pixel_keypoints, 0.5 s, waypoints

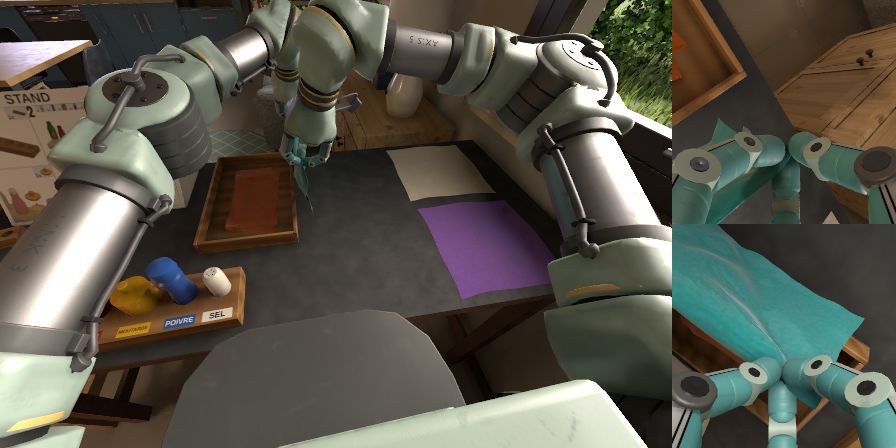R -71 -135 505, -28 38 88, 8 92 -38, 3, tips 0 -11 147, 8 3 146, -8 3 146. L -105 -295 646, -6 12 99, -16 -98 11, 4, tips 0 12 147, 8 -4 146, -8 -3 146. Base. Head -10 48. Camera 477, 0 -66 -75

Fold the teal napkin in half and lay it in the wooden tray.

R490335482477400483477411487t500502499i496500498m504499498 L464285487468331488469338489t500500500i496501498m505501498 B500500500 E500500
